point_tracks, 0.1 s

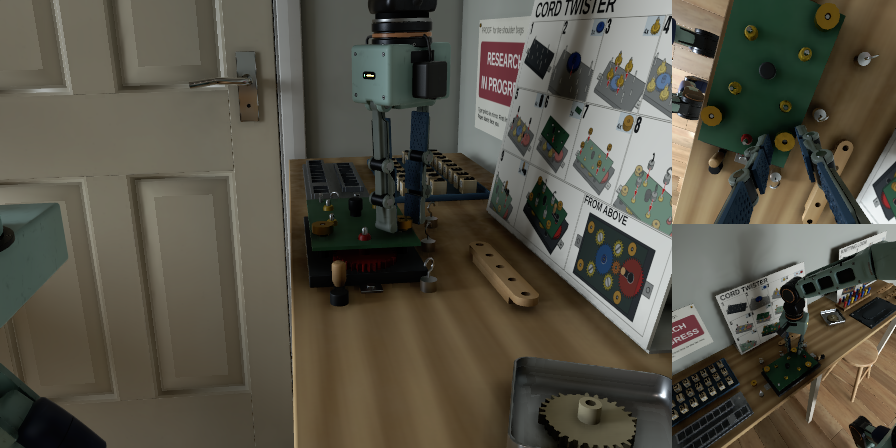R 75 -18 692, 3 95 30, 77 -22 60, 33. Base. Camera 261, -2 -95 -30
0: (400.5, 101.7, 0.655)
1: (383.3, 212.0, 0.675)
2: (415.9, 202.7, 0.708)
base: (0.000, 0.000, 0.000)

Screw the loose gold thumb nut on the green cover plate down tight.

0: (400.9, 102.1, 0.654)
1: (392.0, 214.1, 0.669)
2: (407.5, 201.6, 0.714)
